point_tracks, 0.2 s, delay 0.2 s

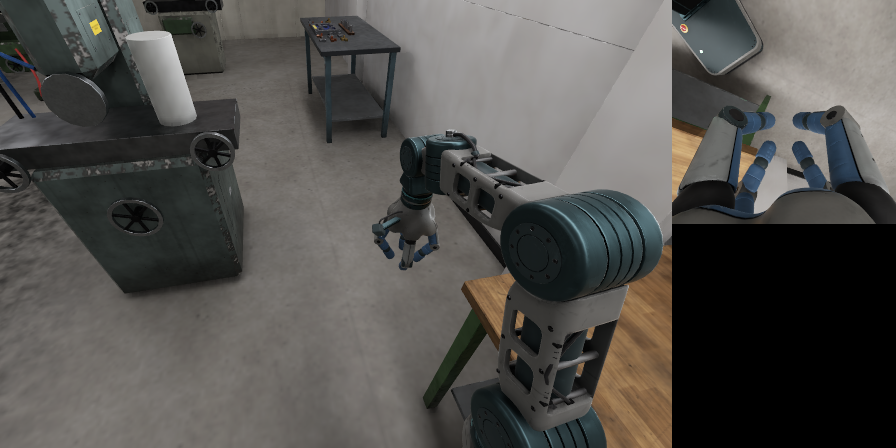R 158 70 721, 0 73 68, 15 -67 72, 40, tips 0 -29 158, 29 0 158, 0 30 157, -29 0 158. Base. Head 24 43. Camera 1553, 0 -73 -68
0: (411.0, 214.6, 0.639)
1: (402.7, 262.8, 0.699)
2: (402.4, 243.7, 0.742)
3: (0.000, -0.029, 0.158)
4: (0.029, 0.000, 0.158)
5: (0.000, 0.030, 0.157)
6: (-0.029, 0.000, 0.158)
base: (0.000, 0.000, 0.000)
head: (0.420, 0.750)

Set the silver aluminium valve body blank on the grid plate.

0: (411.2, 214.6, 0.639)
1: (402.9, 262.8, 0.699)
2: (402.6, 243.7, 0.742)
4: (0.028, 0.000, 0.157)
base: (0.035, -0.004, -0.263)
head: (0.418, 0.750)
